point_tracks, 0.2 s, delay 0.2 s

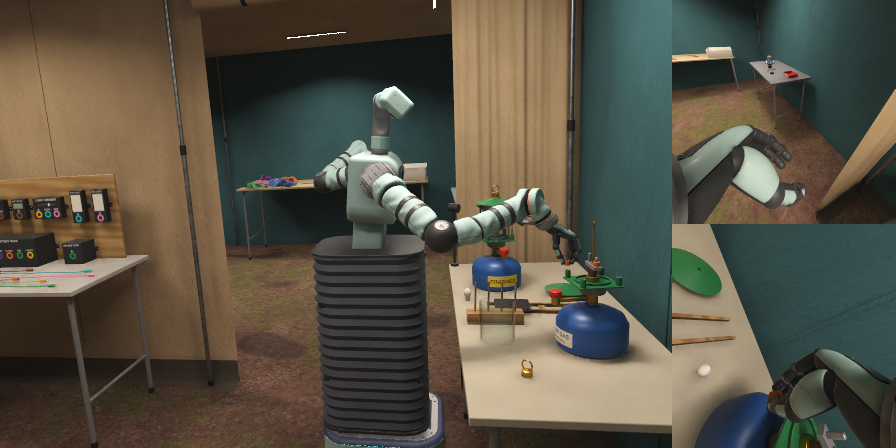R 665 105 1495, 9 100 -4, 99 -8 10, 7, tips 13 29 105, 18 49 105, 3 49 106. L 253 -226 2481, 64 74 -18, -27 0 -96, 30, tips 13 -18 104, 18 -61 105, 3 -60 105. Base. Camera 638, -7 -98 -18
0: (561.2, 218.0, 1.500)
1: (561.1, 259.8, 1.493)
2: (570.1, 259.0, 1.496)
3: (0.013, 0.029, 0.105)
4: (0.018, 0.049, 0.105)
5: (0.003, 0.049, 0.106)
10: (371.5, 157.8, 2.503)
11: (387.0, 175.4, 2.457)
12: (388.8, 176.3, 2.505)
13: (0.013, -0.018, 0.104)
14: (0.018, -0.061, 0.105)
15: (0.003, -0.060, 0.105)
base: (0.000, 0.000, 0.000)

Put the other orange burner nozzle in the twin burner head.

0: (583.2, 199.8, 1.423)
1: (580.4, 243.6, 1.421)
2: (588.4, 243.5, 1.416)
3: (0.014, 0.040, 0.101)
4: (0.017, 0.043, 0.103)
5: (0.004, 0.044, 0.104)
10: (371.5, 157.8, 2.503)
11: (387.0, 175.4, 2.457)
12: (388.9, 176.3, 2.505)
14: (0.018, -0.060, 0.105)
15: (0.003, -0.061, 0.105)
